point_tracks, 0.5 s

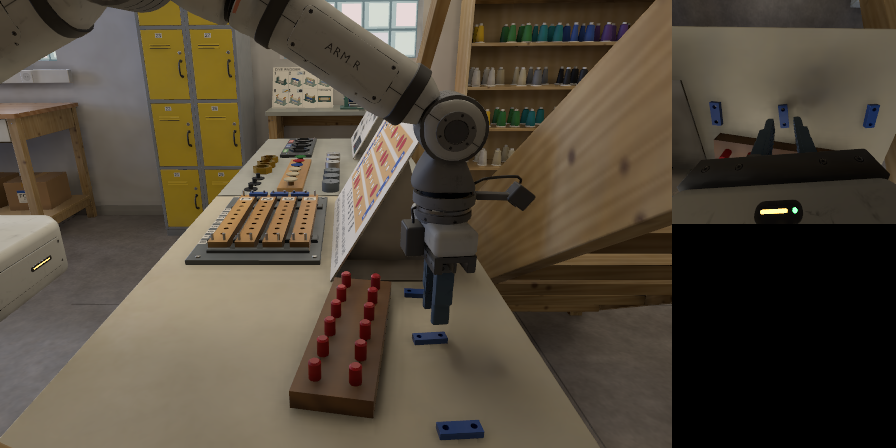R 125 103 570, 1 94 35, 8 35 -93, 27. Camera 348, -1 -94 -35
0: (441.4, 215.2, 0.528)
1: (429.4, 296.2, 0.592)
2: (440.2, 315.6, 0.548)

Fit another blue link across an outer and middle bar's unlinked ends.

0: (438.2, 228.0, 0.533)
1: (426.4, 306.7, 0.598)
2: (437.2, 326.8, 0.554)
